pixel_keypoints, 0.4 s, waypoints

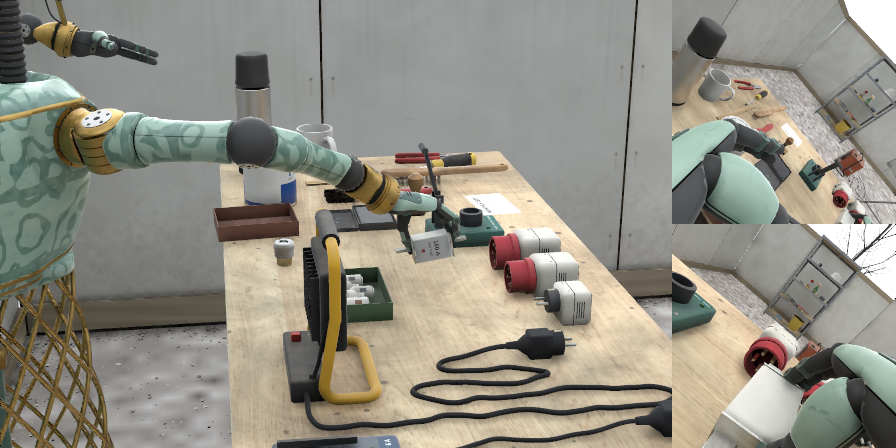R 155 28 1846, 28 83 49, 95 -32 0, 57, tips 12 6 105, 18 75 107, 3 74 105. L -364 -309 2012, 77 30 -56, -57 -4 -82, 81, tips 13 10 103, 18 -89 104, 3 -89 105. Camera 718, -2 -94 -33

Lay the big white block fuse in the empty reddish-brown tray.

R529409529532507529566490529t503533493i499486501m501485497 L254222500
